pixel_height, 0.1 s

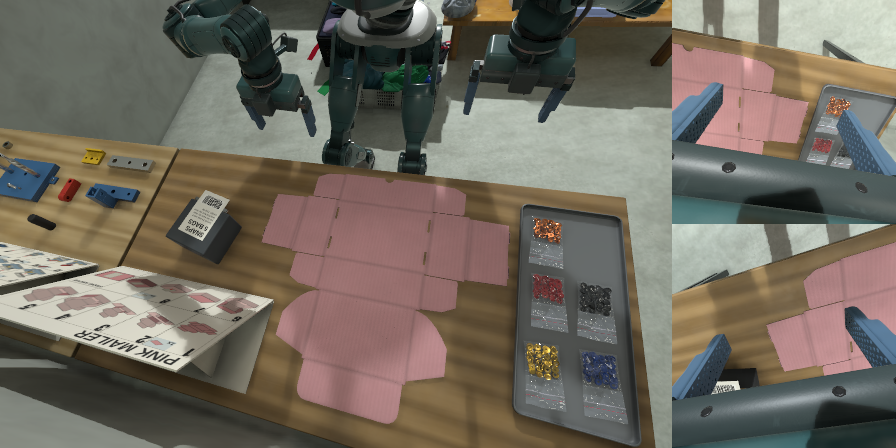R -189 515 479, 0 100 0, 96 0 -29, 110. L 221 463 412, 0 100 0, 96 0 -29, 110. Base. Camera 702, -14 90 42, 99 16 0

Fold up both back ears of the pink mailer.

R285125187 L504109239 B509511501
